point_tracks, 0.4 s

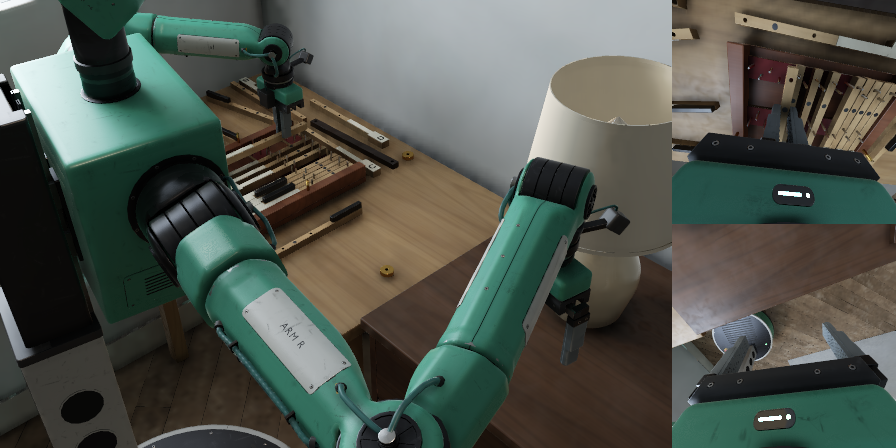R 258 130 1063, 5 79 61, 49 51 -71, 110. L -118 -210 1861, 5 79 61, 63 45 -63, 11. Base. Camera 1824, -5 -79 -61
0: (545.8, 252.2, 0.990)
1: (504.0, 295.1, 1.109)
2: (571.1, 355.9, 1.017)
10: (277.9, 81.5, 1.788)
11: (286.7, 132.0, 1.852)
12: (278.5, 126.7, 1.871)
base: (0.000, 0.000, 0.000)

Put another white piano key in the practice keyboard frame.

0: (545.9, 252.1, 0.990)
1: (504.0, 295.0, 1.109)
2: (571.1, 355.8, 1.017)
10: (278.0, 85.6, 1.794)
11: (285.3, 134.9, 1.861)
12: (280.0, 131.4, 1.874)
